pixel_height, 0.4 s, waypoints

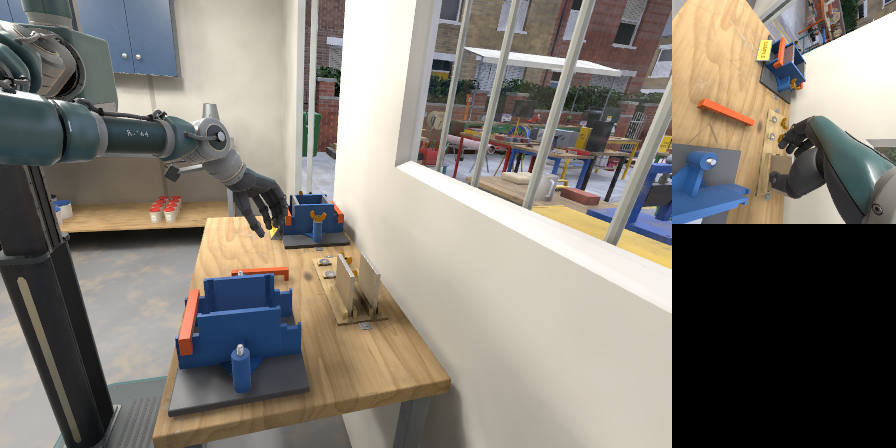R -136 281 650, 41 90 -14, 23 5 97, 36, tips 15 21 124, 21 72 125, 4 72 125, -12 73 121, -28 75 109. Base. Camera 478, 2 38 93, 100 -6 0

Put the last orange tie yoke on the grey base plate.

R259205216505445502501t500500500i500500500m500500500r500499500 B500500500
